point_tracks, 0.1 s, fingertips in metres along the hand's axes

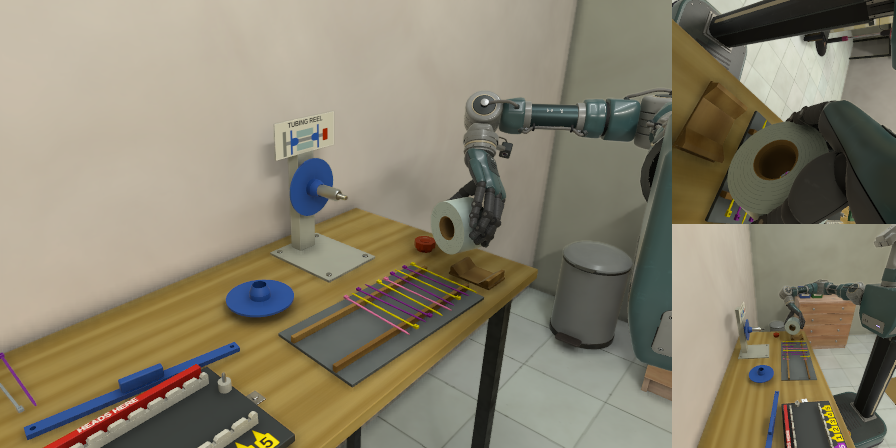R 240 1 996, -55 82 19, 48 49 -73, 96, tips 16 -9 124, 21 106 124, 4 102 126, -12 99 122, -27 97 106. Base. Camera 511, 0 -92 -40
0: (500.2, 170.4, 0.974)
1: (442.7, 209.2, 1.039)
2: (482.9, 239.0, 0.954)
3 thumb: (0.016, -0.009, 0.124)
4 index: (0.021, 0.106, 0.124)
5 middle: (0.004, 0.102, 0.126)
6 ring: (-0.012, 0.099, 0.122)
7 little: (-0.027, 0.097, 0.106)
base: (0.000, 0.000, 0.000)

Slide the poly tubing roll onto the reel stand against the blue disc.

0: (490.8, 170.8, 0.964)
1: (436.7, 209.6, 1.035)
2: (464.8, 236.4, 0.952)
3 thumb: (0.013, 0.024, 0.127)
4 index: (0.020, 0.083, 0.129)
5 middle: (0.005, 0.089, 0.126)
6 ring: (-0.013, 0.094, 0.123)
7 little: (-0.027, 0.099, 0.105)
